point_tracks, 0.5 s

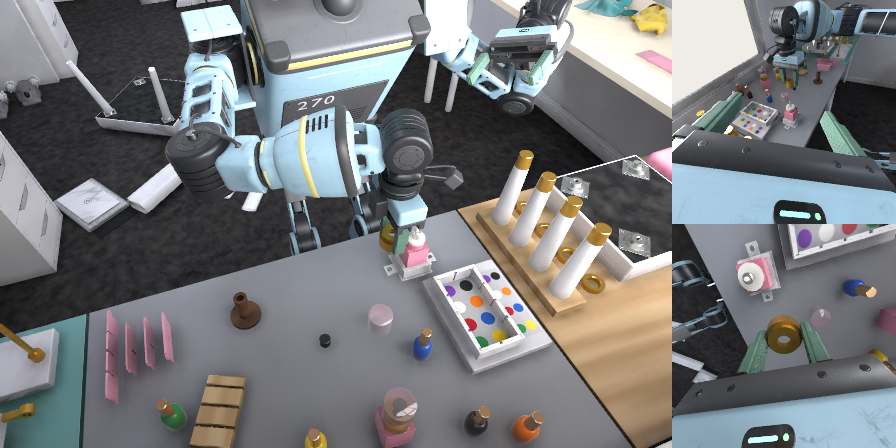R 100 22 744, 1 66 75, 32 71 -63, 45. L 312 -277 788, -58 76 -30, -68 -24 69, 110. Base. Camera 737, -2 -66 -75
0: (398.2, 186.5, 0.654)
1: (384.2, 222.6, 0.765)
2: (398.8, 249.2, 0.724)
10: (527.8, 36.6, 0.825)
11: (469.0, 76.1, 0.833)
12: (535.0, 76.2, 0.744)
base: (0.000, 0.000, 0.000)

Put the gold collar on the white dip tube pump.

0: (427.8, 169.2, 0.700)
1: (406.9, 209.3, 0.804)
2: (429.5, 225.2, 0.777)
10: (527.7, 36.7, 0.825)
11: (468.9, 76.2, 0.834)
12: (534.8, 76.3, 0.744)
